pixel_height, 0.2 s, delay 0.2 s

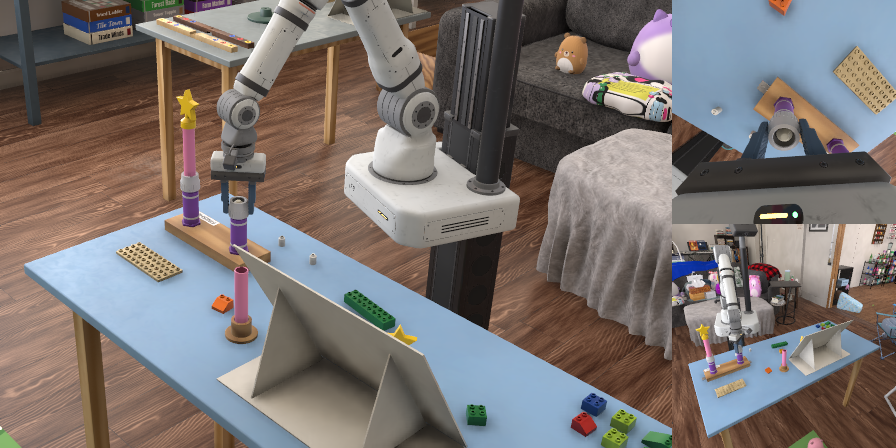R -166 903 1761, 0 100 0, -100 0 2, 43. Camera 1035, 2 47 88, 100 -5 0

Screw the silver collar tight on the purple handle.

R238206132500514500496
